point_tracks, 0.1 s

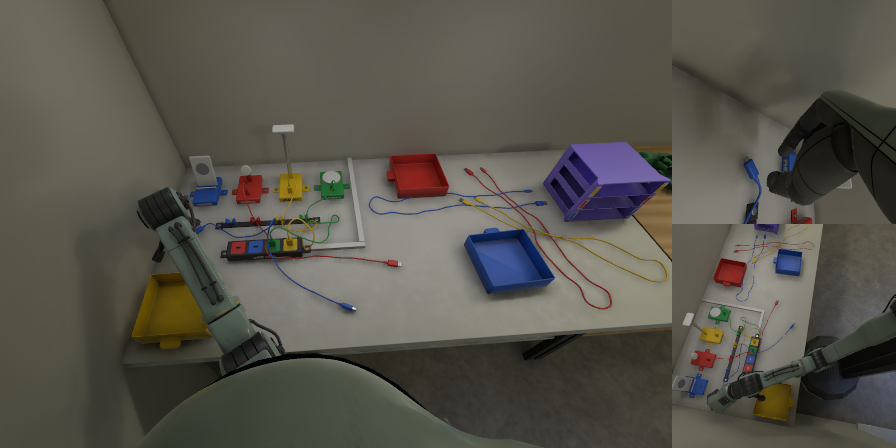R -401 -14 854, 21 18 96, -89 -38 26, 12, tips 19 34 148, 21 78 150, 8 52 90, -13 48 80. Base. Head -17 51. Camera 720, 0 -62 -78
0: (153.9, 207.7, 0.738)
1: (191.9, 220.0, 0.850)
2: (182.9, 215.6, 0.858)
3: (0.019, 0.034, 0.148)
4: (0.021, 0.078, 0.150)
5: (0.008, 0.052, 0.090)
6: (-0.013, 0.048, 0.080)
base: (0.000, 0.000, 0.000)
head: (-0.298, 0.899)

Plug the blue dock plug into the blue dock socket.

0: (153.4, 210.2, 0.741)
1: (192.7, 220.8, 0.852)
2: (184.0, 216.1, 0.861)
4: (0.020, 0.078, 0.150)
head: (-0.295, 0.898)
